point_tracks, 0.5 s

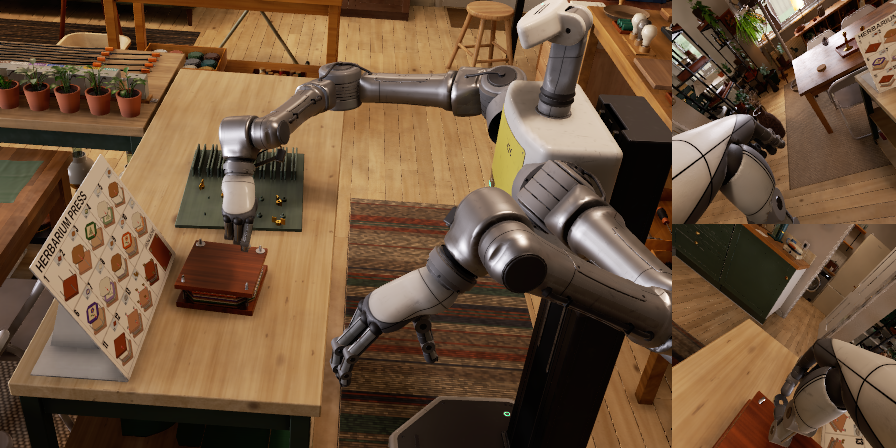R -192 43 1634, -5 83 56, 2 56 -83, 4, tips 17 37 123, 19 66 124, 7 48 73, -11 45 65. L 65 174 1008, -5 83 56, 96 -10 25, 104, tips 9 10 133, 25 -112 135, 6 -113 135, -11 -113 131. Base. Camera 1107, 6 -83 -55
0: (243.7, 195.4, 1.567)
1: (245.0, 240.2, 1.644)
2: (244.0, 246.8, 1.624)
3: (0.017, 0.037, 0.123)
4: (0.019, 0.066, 0.124)
5: (0.007, 0.048, 0.073)
6: (-0.011, 0.045, 0.065)
10: (393.5, 284.2, 0.941)
11: (428.9, 349.4, 1.023)
12: (339.1, 363.2, 0.993)
13: (0.009, 0.010, 0.133)
14: (0.025, -0.112, 0.135)
15: (0.006, -0.113, 0.135)
16: (-0.011, -0.113, 0.131)
base: (0.000, 0.000, 0.000)

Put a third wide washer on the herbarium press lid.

0: (244.7, 214.7, 1.555)
1: (245.6, 259.7, 1.629)
2: (244.9, 265.3, 1.613)
3: (0.017, 0.041, 0.122)
4: (0.018, 0.063, 0.122)
6: (-0.011, 0.044, 0.064)
10: (393.6, 283.9, 0.941)
11: (429.0, 349.1, 1.024)
12: (339.2, 362.8, 0.993)
